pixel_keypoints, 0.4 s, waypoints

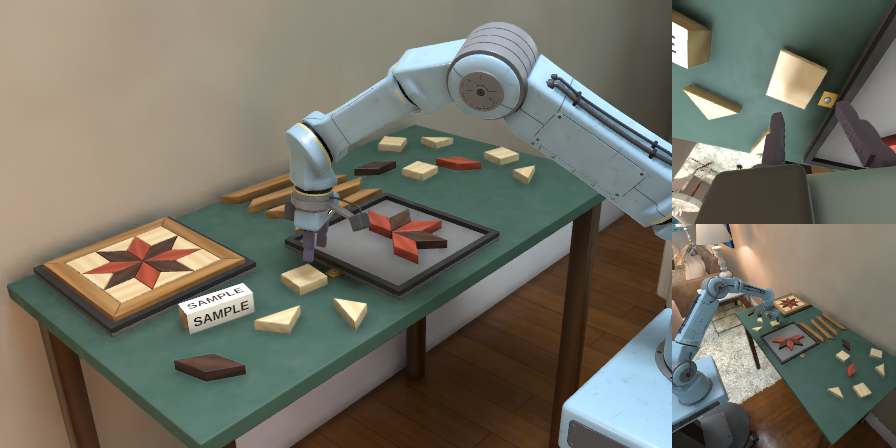R -44 49 1244, -6 91 42, 33 -38 86, 52. Base. Camera 659, -4 -90 -44

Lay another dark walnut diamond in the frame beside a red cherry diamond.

R433496406422620403428586411 B500500500
